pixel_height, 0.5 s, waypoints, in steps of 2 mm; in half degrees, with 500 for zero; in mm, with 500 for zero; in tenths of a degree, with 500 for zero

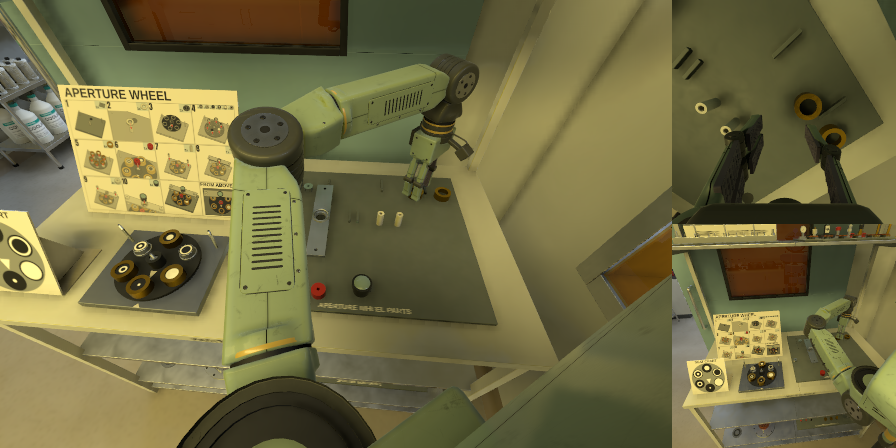R 207 432 524, -1 100 -1, 70 1 71, 54. Base. Camera 1309, 0 74 67, 100 0 0

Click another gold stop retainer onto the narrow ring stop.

R447179432501513499500 B500500500
